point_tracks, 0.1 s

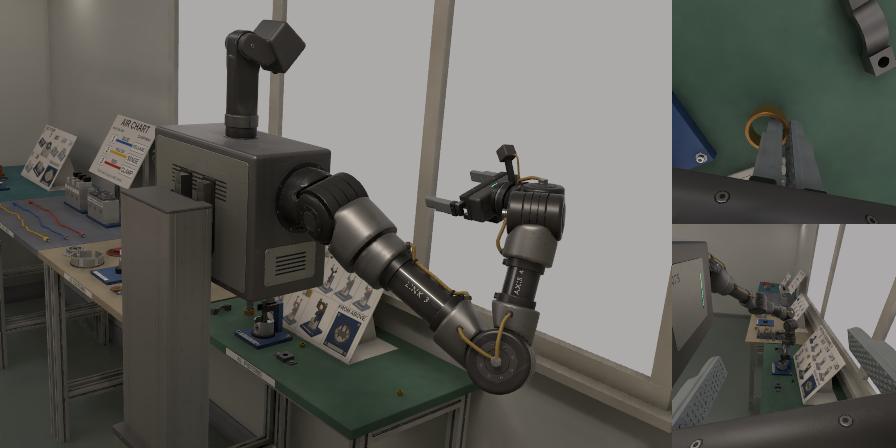R 224 -66 1437, -58 -18 80, 78 -42 46, 110. L -266 257 2349, -5 96 28, -7 -29 96, 5. Base. Camera 920, 6 -96 -26
0: (501.1, 197.8, 1.341)
1: (428.8, 202.1, 1.407)
2: (477.2, 174.4, 1.467)
10: (249.6, 269.8, 2.315)
11: (249.0, 304.6, 2.361)
12: (248.7, 307.9, 2.337)
base: (0.000, 0.000, 0.000)

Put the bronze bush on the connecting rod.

0: (500.7, 197.7, 1.341)
1: (428.4, 202.1, 1.406)
2: (476.8, 174.2, 1.467)
10: (245.0, 268.6, 2.298)
11: (249.0, 302.0, 2.353)
12: (248.4, 305.2, 2.335)
